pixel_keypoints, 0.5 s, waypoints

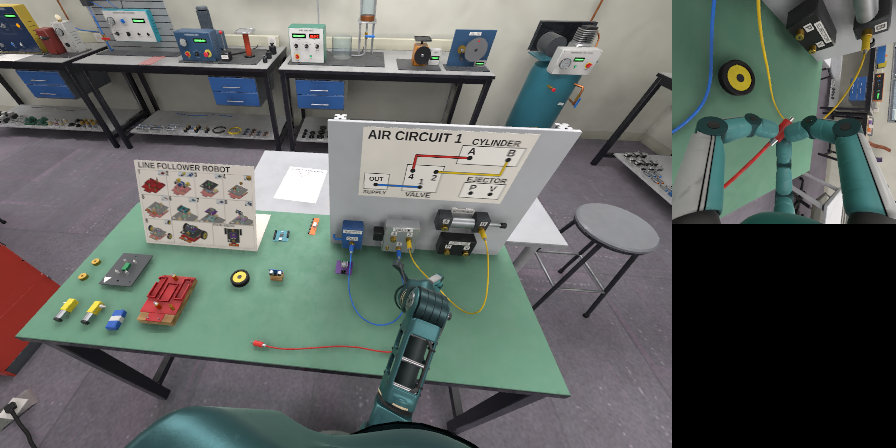R 267 190 725, 65 12 75, 76 -9 -64, 10, tips 0 -16 137, 8 5 135, -12 7 137. Base. Head 41 46. Camera 772, 0 -70 -72

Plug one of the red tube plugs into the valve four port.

R553575590558562596563557613t500506496i500500500m509492492 B500500500
